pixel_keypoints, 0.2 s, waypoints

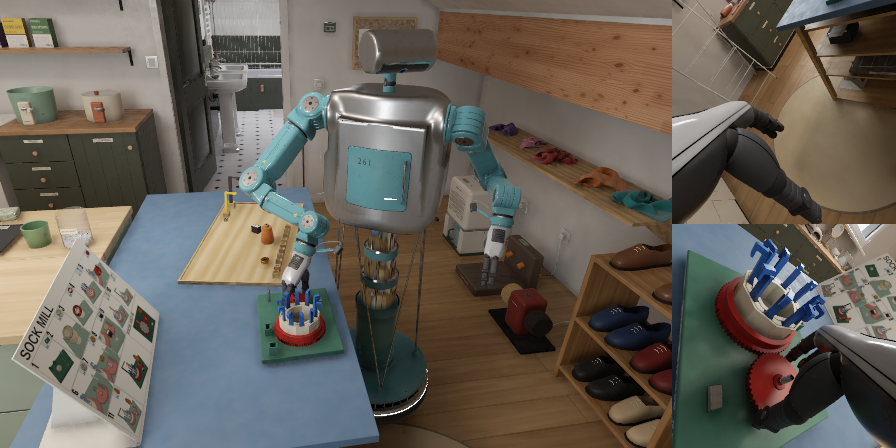R -117 216 1248, -6 87 49, -55 38 -74, 51, tips 16 3 125, 15 92 126, 7 45 63. L 445 137 1297, 0 82 58, 30 -55 78, 96, tips 15 12 123, 21 -106 124, 4 -106 125. Base. Camera 794, 1 -89 -45

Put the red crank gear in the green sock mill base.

R459560499467601502449622498t500499500i500501500m500500500 L657519500 B500500500
